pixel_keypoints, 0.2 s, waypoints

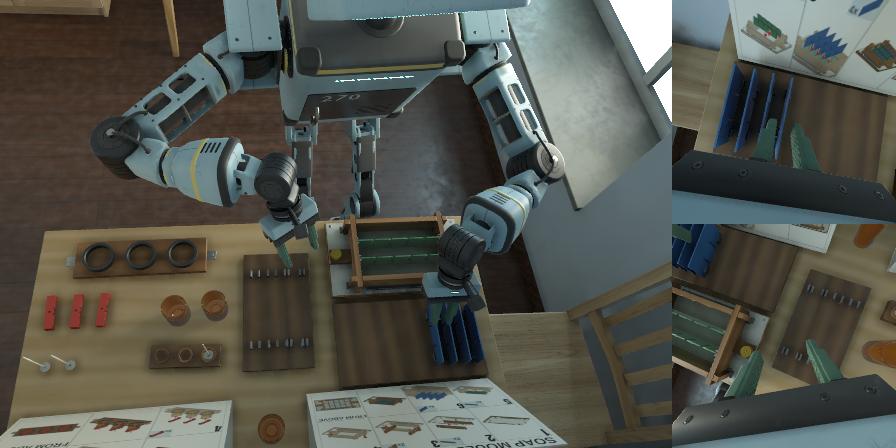R -76 61 1037, 17 71 68, -78 52 -35, 60. L 235 209 1067, -5 79 61, -99 4 -13, 22. Base. Camera 1914, 11 -45 -88

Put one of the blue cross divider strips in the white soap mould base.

R438485493467535490434561493 L615581499 B500500500
